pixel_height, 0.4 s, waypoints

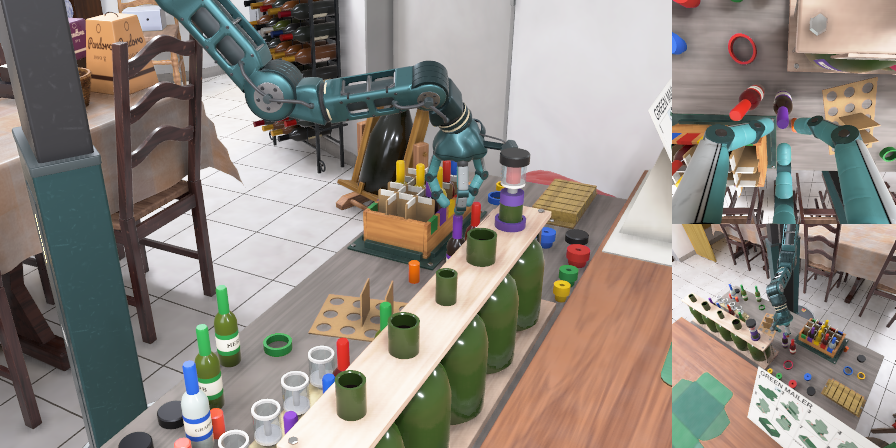R 201 580 1244, 0 100 0, -86 0 -51, 29, tips 0 -23 152, 20 11 152, -20 12 152. Base. Camera 751, -2 44 90, 100 4 0

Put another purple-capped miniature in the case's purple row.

R457216141500500500501t500501500i500500500m500501500 B500500500
